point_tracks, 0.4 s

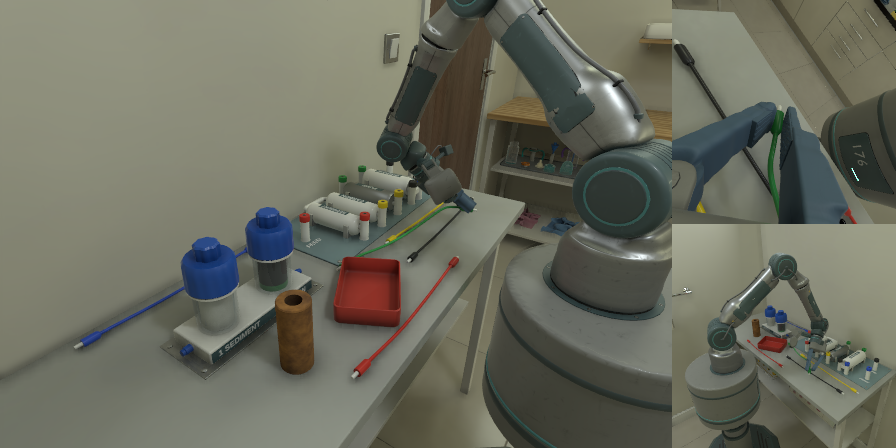R 331 -47 1044, 77 60 21, 8 24 -97, 12. Base. Camera 508, 0 -89 -46
0: (432.5, 174.4, 1.019)
1: (464.7, 203.1, 1.060)
2: (469.5, 205.6, 1.029)
base: (0.000, 0.000, 0.000)

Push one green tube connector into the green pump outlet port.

0: (415.1, 158.7, 0.996)
1: (438.0, 195.0, 1.050)
2: (441.8, 196.9, 1.031)
